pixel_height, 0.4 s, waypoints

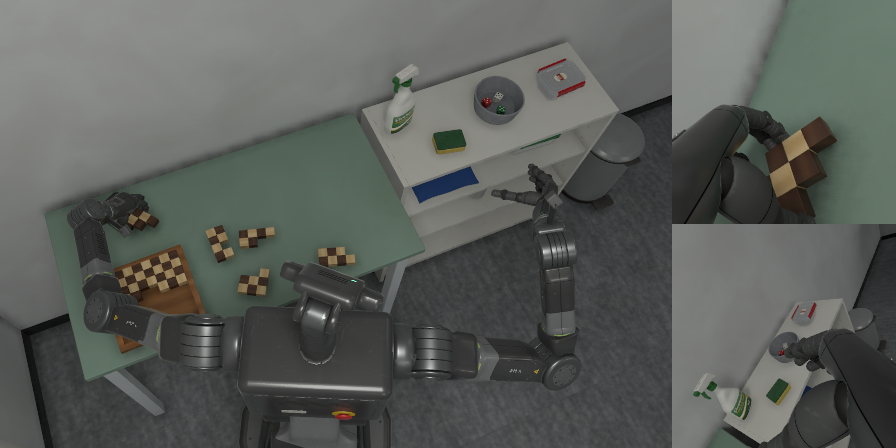R 439 1191 711, -57 44 69, 80 9 60, 96, tips 15 -12 123, 21 106 124, 4 106 125, -13 107 122, -28 104 102. L -534 1635 826, 0 100 1, -46 1 -89, 72, tips 15 -1 125, 24 -88 125, 6 -88 125, -10 -40 60, -21 -39 54. Base. Camera 1661, 3 89 45, 100 -3 0

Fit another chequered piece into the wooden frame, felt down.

R514180471t500500500i500500500m500500500r500500500l500500500 L132214068500479500485t500482501i499510500m500509499r500499497l500499498 B500500500
